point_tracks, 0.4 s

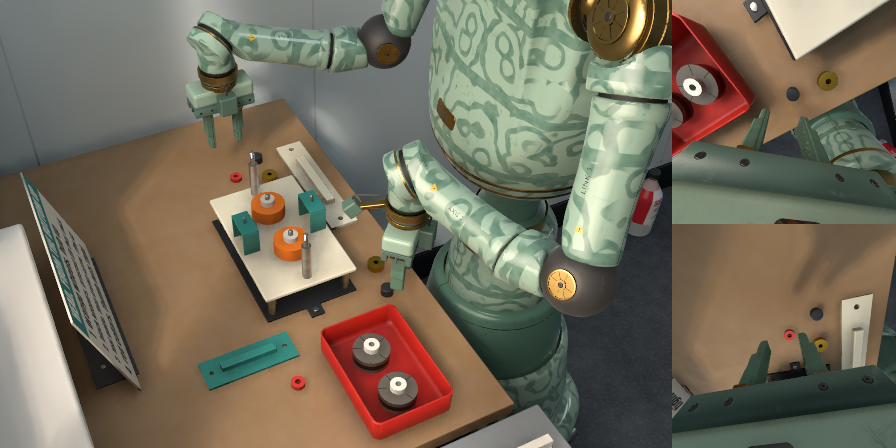R -206 -162 1571, -1 72 69, 89 -31 33, 40. L 105 76 1352, -2 72 69, 32 -65 69, 40. Base. Camera 1059, 0 -72 -69
0: (218.1, 81.3, 1.488)
1: (208.6, 140.0, 1.561)
2: (238.8, 131.1, 1.581)
10: (406.3, 216.0, 1.269)
11: (405.6, 258.1, 1.373)
12: (395.7, 284.0, 1.332)
base: (0.000, 0.000, 0.000)

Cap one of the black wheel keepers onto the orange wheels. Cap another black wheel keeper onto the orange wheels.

0: (218.0, 81.4, 1.488)
1: (208.5, 140.0, 1.562)
2: (238.7, 131.1, 1.582)
10: (406.2, 215.8, 1.269)
11: (405.5, 258.0, 1.373)
12: (395.6, 283.8, 1.332)
base: (0.002, 0.013, -0.148)
